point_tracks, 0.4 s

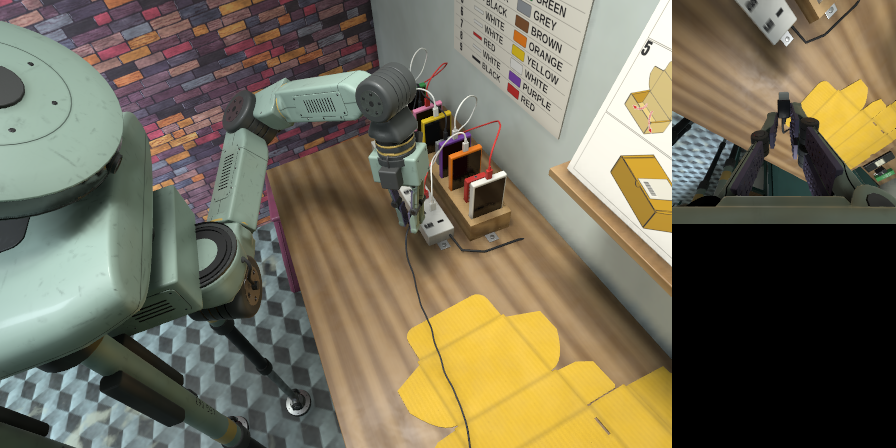R 136 -12 770, 25 74 62, 84 15 -52, 15. Base. Camera 798, -20 -63 -75
0: (398.4, 162.3, 0.696)
1: (400.2, 215.2, 0.779)
2: (417.8, 217.8, 0.761)
base: (0.000, 0.000, 0.000)

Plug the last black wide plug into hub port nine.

0: (398.4, 177.8, 0.793)
1: (399.4, 214.3, 0.892)
2: (407.0, 223.6, 0.871)
